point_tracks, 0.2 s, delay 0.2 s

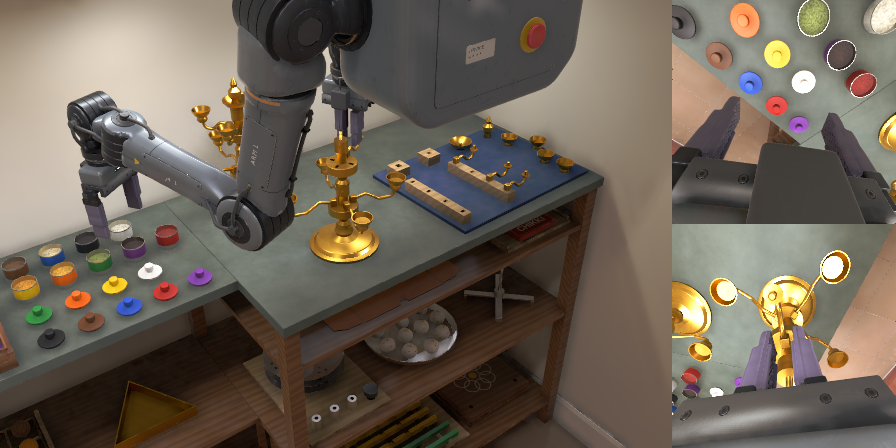R 27 -175 1441, 2 83 56, 88 24 -40, 21. L -410 -15 1356, 4 83 56, 36 -53 77, 94. Base. Camera 898, -3 -83 -56
0: (347.8, 79.2, 1.374)
1: (339.5, 133.6, 1.449)
2: (357.7, 137.5, 1.433)
10: (103.6, 159.3, 1.288)
11: (134.7, 199.8, 1.399)
12: (99.1, 231.6, 1.312)
base: (0.000, 0.000, 0.000)

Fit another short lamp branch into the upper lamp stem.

0: (370.3, 61.8, 1.402)
1: (360.5, 115.6, 1.479)
2: (380.7, 120.2, 1.458)
10: (103.7, 159.2, 1.289)
11: (134.8, 199.7, 1.400)
12: (99.2, 231.5, 1.312)
